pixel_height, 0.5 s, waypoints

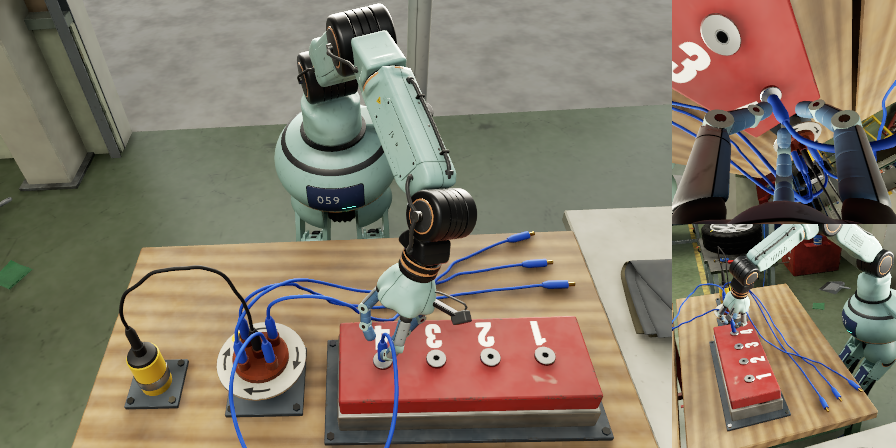R 23 796 547, -33 93 -18, -80 -38 -46, 32, tips 0 -24 147, 21 12 147, -21 12 147. Base. Camera 960, -5 69 72, 100 7 0

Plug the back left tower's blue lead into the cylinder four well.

R384340163500500500480t500510500i491495500m509494500 B500500500
